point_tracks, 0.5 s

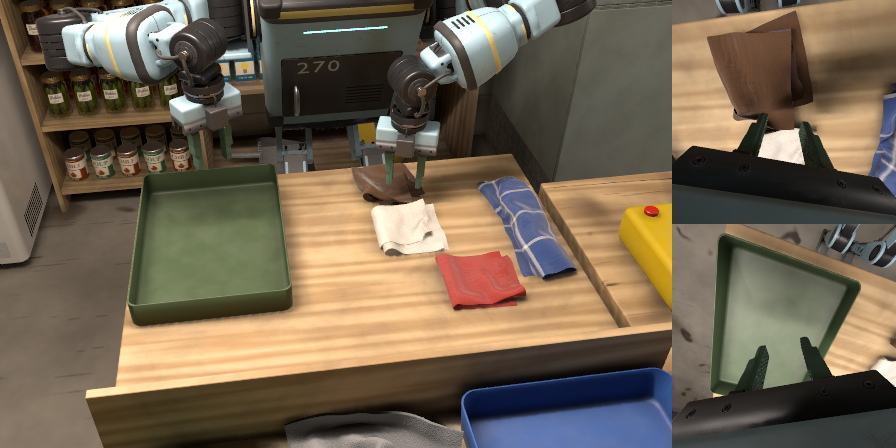R -218 -118 1249, 0 79 62, 79 -38 48, 45. L 131 -86 1356, 0 78 63, 98 12 -15, 44. Base. Camera 832, -1 -78 -62
0: (203.9, 94.7, 1.175)
1: (195.2, 162.0, 1.233)
2: (227.4, 149.8, 1.264)
10: (407.6, 123.8, 1.281)
11: (420.0, 180.1, 1.352)
12: (386.6, 176.2, 1.361)
base: (0.000, 0.000, 0.000)

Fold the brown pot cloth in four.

0: (204.0, 94.7, 1.174)
1: (195.3, 162.0, 1.233)
2: (227.5, 149.8, 1.264)
10: (409.7, 132.0, 1.283)
11: (420.6, 185.1, 1.361)
12: (389.5, 186.4, 1.356)
